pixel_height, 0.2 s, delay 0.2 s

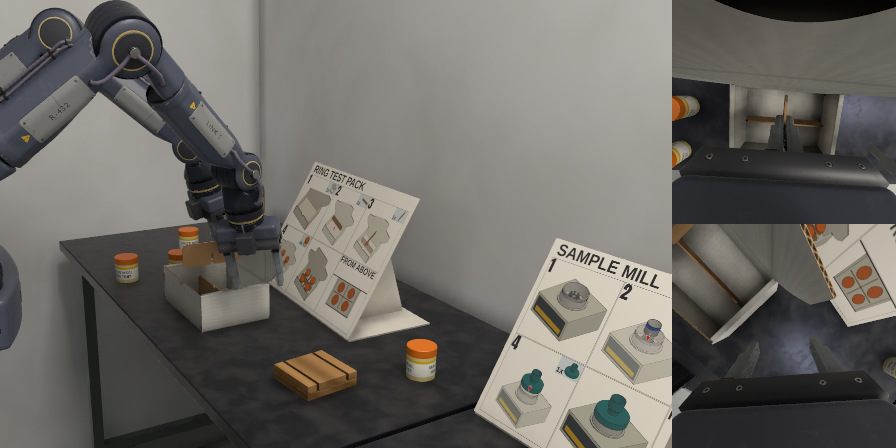R -137 469 1326, 14 97 19, 99 -12 -9, 72. L -228 452 1485, 21 97 14, 53 1 -85, 2. Base. Camera 587, 1 26 97, 100 -2 0

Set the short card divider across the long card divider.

R299289114513534496507 L223258107500500499498 B500500500
